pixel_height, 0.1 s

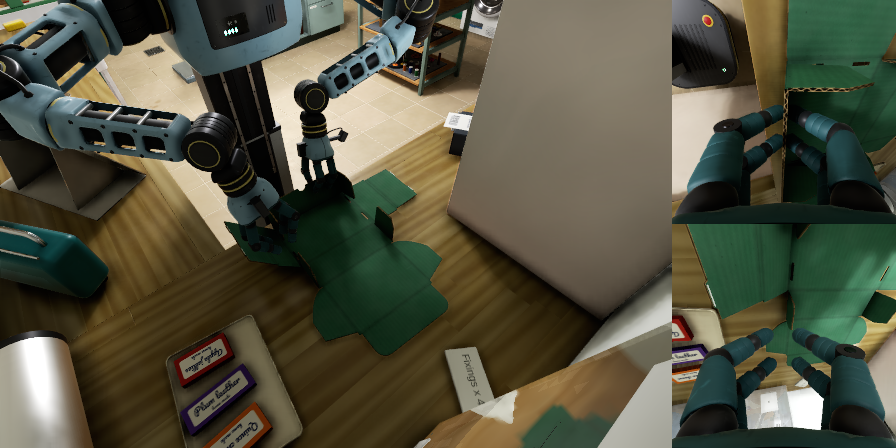R -140 504 399, 29 95 -9, 77 -18 61, 19, tips 19 -18 130, 19 16 130, -19 16 130, -19 -16 130. L -80 605 648, 1 95 -31, 57 -26 -78, 0, tips 18 9 129, 19 -6 128, -19 -7 128, -19 8 129. Base. Camera 656, -5 76 65, 100 6 0

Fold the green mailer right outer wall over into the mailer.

R292245146487502497495t500504499i500496499m500496500r500504500 L319184054500500500502t500501500i500499500m500499500r500501500 B500500500
